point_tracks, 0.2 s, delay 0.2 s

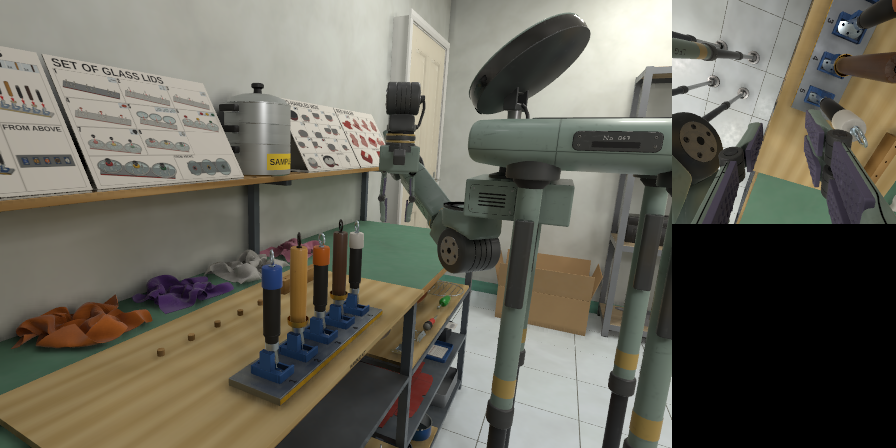R 134 -25 909, -3 98 20, -99 -6 15, 40. Base. Camera 427, 3 -98 -19
0: (398.3, 157.6, 0.885)
1: (408.4, 212.7, 0.905)
2: (381.4, 211.1, 0.914)
base: (0.000, 0.000, 0.000)

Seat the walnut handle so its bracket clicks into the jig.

0: (400.2, 158.5, 0.882)
1: (410.7, 213.7, 0.901)
2: (383.6, 212.2, 0.910)
